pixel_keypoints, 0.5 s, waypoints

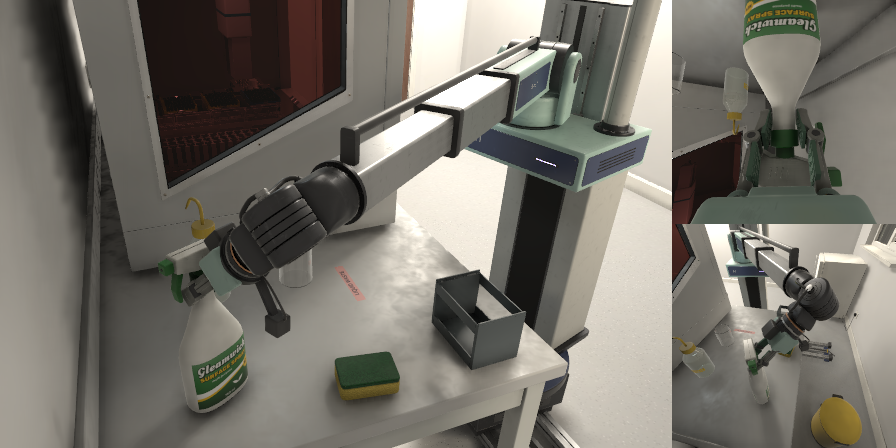R -184 89 753, -56 38 73, -63 37 -68, 31. Camera 646, 0 -88 -48

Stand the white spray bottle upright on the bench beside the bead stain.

R416506489383549477371558504
